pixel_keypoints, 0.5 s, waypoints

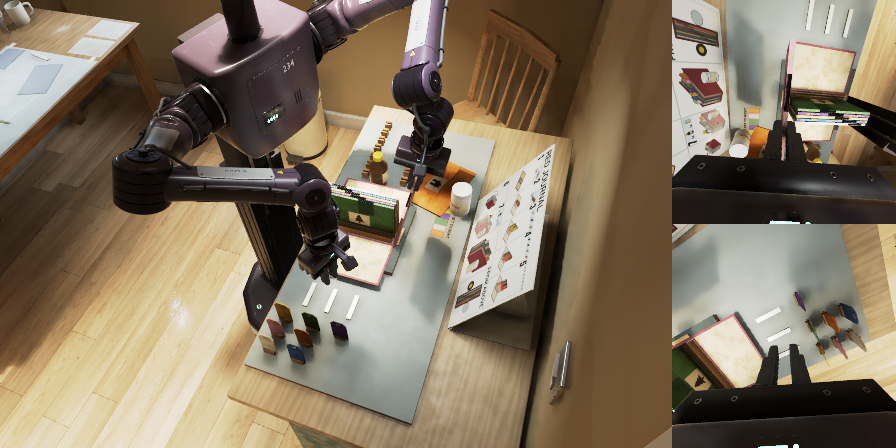R -15 117 1165, 10 61 79, -69 61 -39, 14. L 180 -91 1193, -6 57 82, -94 -31 15, 5. Base. Camera 1185, -10 -61 -79

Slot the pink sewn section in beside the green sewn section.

R486530500498569500487583500 L555352479547414473555413478 B500500500
